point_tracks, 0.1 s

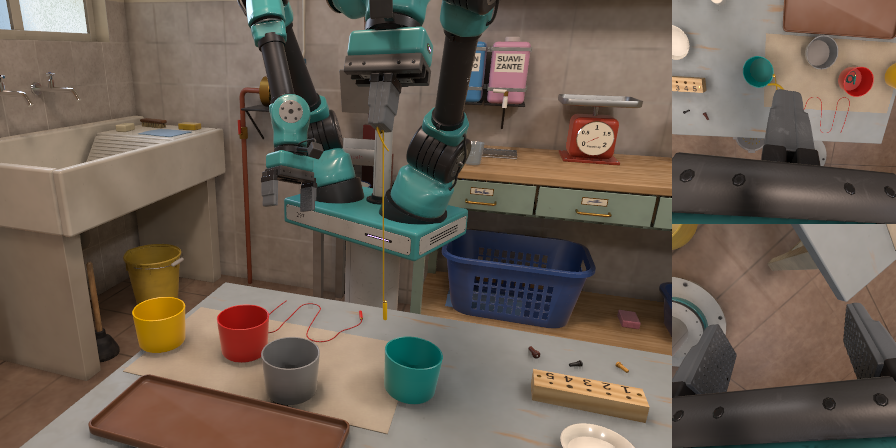R -99 -44 1080, 0 99 -11, -69 -8 -72, 94. L 55 -128 619, -13 99 -7, -91 -9 40, 0. Camera 454, 1 -95 -32
0: (289.2, 147.0, 1.093)
1: (308.1, 205.0, 1.121)
2: (267.5, 199.0, 1.039)
10: (392.8, 23.2, 0.627)
11: (372.8, 117.7, 0.623)
12: (388.3, 117.9, 0.615)

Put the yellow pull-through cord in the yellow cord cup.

0: (289.2, 147.0, 1.093)
1: (308.1, 205.0, 1.121)
2: (267.4, 199.0, 1.039)
10: (360.4, 23.3, 0.637)
11: (338.4, 116.1, 0.633)
12: (353.3, 116.7, 0.625)
